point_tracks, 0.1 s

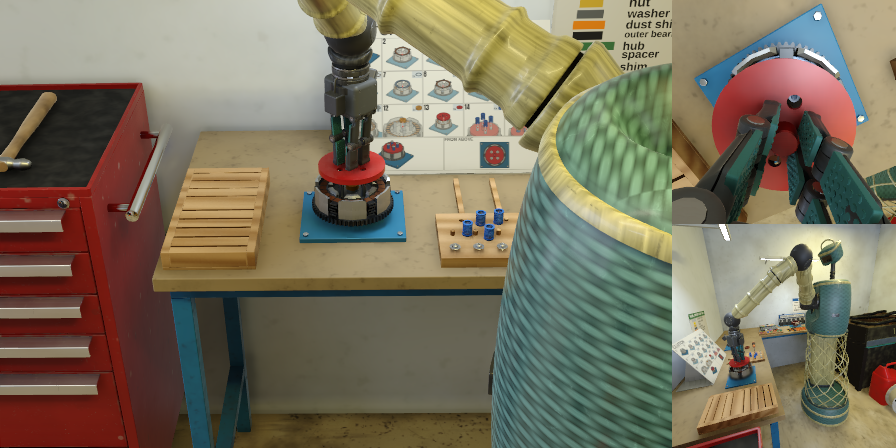R 28 -124 1640, 2 85 52, 69 37 -62, 19. Base. Camera 895, -3 -85 -53
0: (349.8, 91.0, 1.577)
1: (342.9, 150.1, 1.652)
2: (358.2, 157.0, 1.628)
base: (0.000, 0.000, 0.000)

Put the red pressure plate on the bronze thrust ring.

0: (349.8, 91.9, 1.578)
1: (346.6, 152.6, 1.647)
2: (354.5, 156.2, 1.635)
